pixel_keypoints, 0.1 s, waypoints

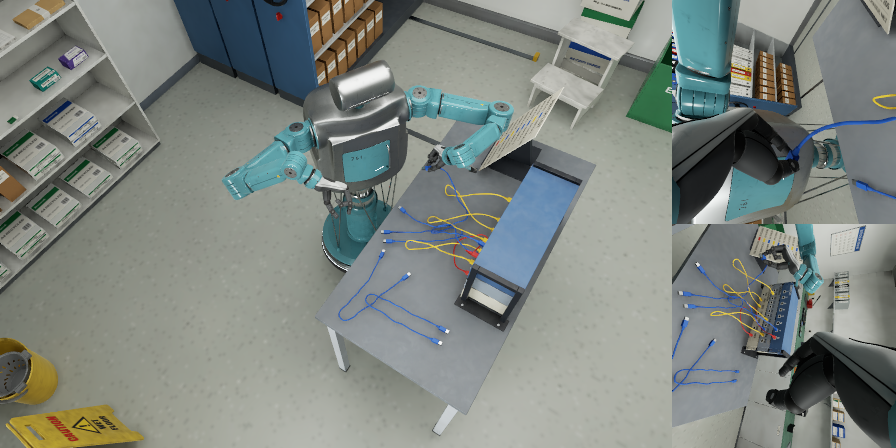R 20 -36 1528, 26 91 31, 95 -30 8, 14, tips 16 26 124, 15 68 125, 6 43 74. L 361 -221 1821, -42 50 76, 5 84 -53, 2, tips 16 -35 124, 17 -58 126, 7 -45 62. Base. Camera 2526, -9 -52 -85

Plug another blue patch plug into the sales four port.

R495430500501484501509480500t500500500i500500500m500500500 L613374494596410491596408487t502489496i501513495m500500500 B500500500
